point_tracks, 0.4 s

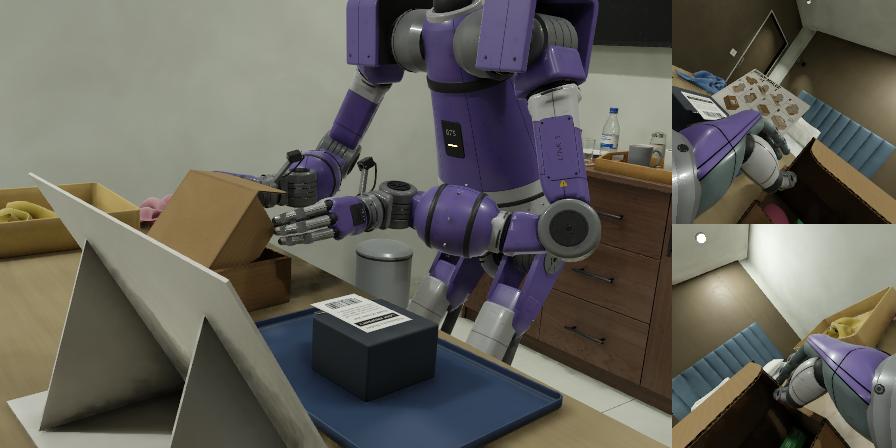R -246 -42 1268, -43 39 -82, -89 -32 32, 1, tips 15 37 125, 21 55 126, 4 51 125, -12 47 121. L -85 -2 1113, -98 22 -3, -4 -4 100, 27, tips 15 -26 124, 21 -67 124, 4 -68 125, -12 -68 122. Base. Camera 417, 4 -97 -25
0: (234.2, 176.9, 1.366)
1: (202.8, 201.2, 1.265)
2: (192.8, 197.5, 1.272)
3: (0.015, 0.037, 0.125)
4: (0.021, 0.055, 0.126)
5: (0.004, 0.051, 0.125)
6: (-0.012, 0.047, 0.121)
10: (355.3, 205.6, 1.117)
11: (281.6, 221.3, 1.136)
12: (280.5, 222.6, 1.090)
13: (0.015, -0.026, 0.124)
14: (0.021, -0.067, 0.124)
15: (0.004, -0.068, 0.125)
16: (-0.012, -0.068, 0.122)
base: (0.000, 0.000, 0.000)

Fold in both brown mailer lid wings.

0: (233.8, 177.3, 1.366)
1: (202.0, 201.8, 1.266)
2: (192.7, 198.4, 1.272)
3: (0.015, 0.042, 0.123)
4: (0.021, 0.051, 0.124)
5: (0.004, 0.049, 0.124)
10: (367.2, 173.6, 1.077)
11: (301.2, 204.1, 1.133)
12: (289.6, 200.7, 1.059)
13: (0.015, -0.011, 0.124)
14: (0.021, -0.082, 0.125)
15: (0.004, -0.082, 0.125)
16: (-0.012, -0.082, 0.122)
